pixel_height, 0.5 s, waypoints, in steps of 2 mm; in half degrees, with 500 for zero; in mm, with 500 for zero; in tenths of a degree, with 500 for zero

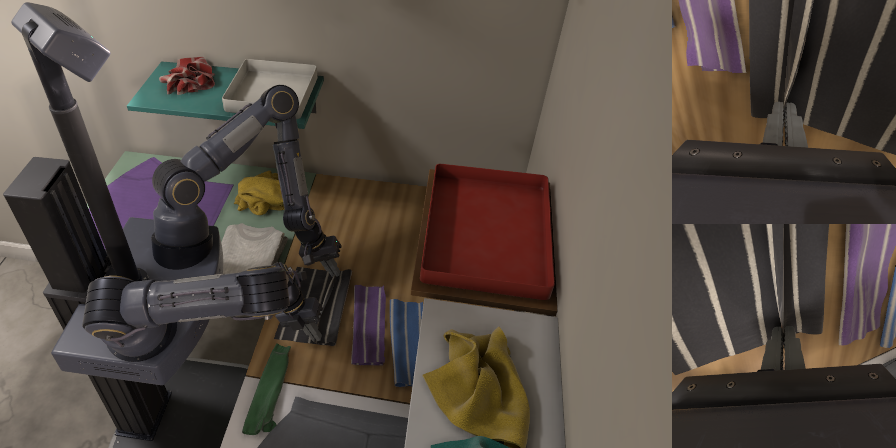R -83 1383 988, 41 90 -12, 89 -43 -15, 2. L -32 1384 1215, 41 91 -7, -89 42 16, 3. Base. Camera 2154, -1 70 72, 100 2 0

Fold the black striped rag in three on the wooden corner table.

R315335385500500501502 L336271386501500501502 B500500500
